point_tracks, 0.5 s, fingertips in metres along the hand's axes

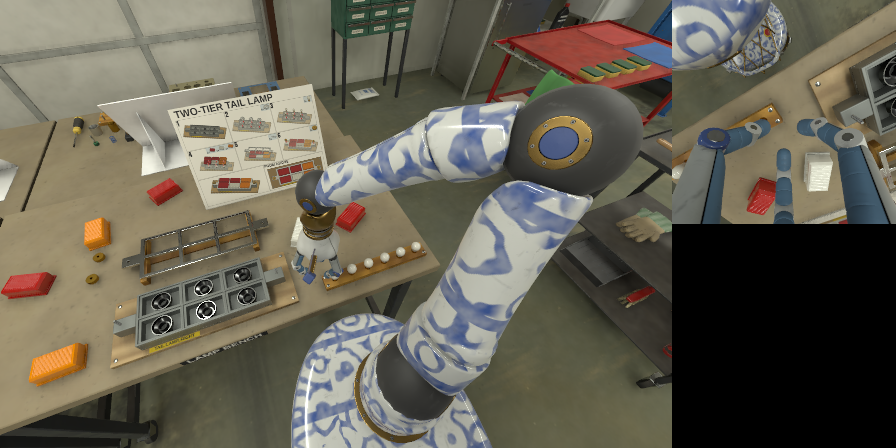R -41 102 676, -4 62 79, -78 -51 36, 36, tips 0 -26 146, 23 13 147, -22 13 146. Base. Camera 1547, 0 -61 -79
0: (317.3, 236.6, 0.582)
1: (327.0, 272.7, 0.666)
2: (309.1, 259.4, 0.686)
3 thumb: (0.000, -0.026, 0.146)
4 index: (0.023, 0.013, 0.147)
5 middle: (-0.022, 0.013, 0.146)
base: (0.000, 0.000, 0.000)

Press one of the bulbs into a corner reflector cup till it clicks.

0: (333.2, 240.5, 0.605)
1: (342.3, 274.3, 0.690)
2: (324.5, 261.6, 0.711)
3 thumb: (0.000, -0.026, 0.147)
5 middle: (-0.023, 0.013, 0.147)
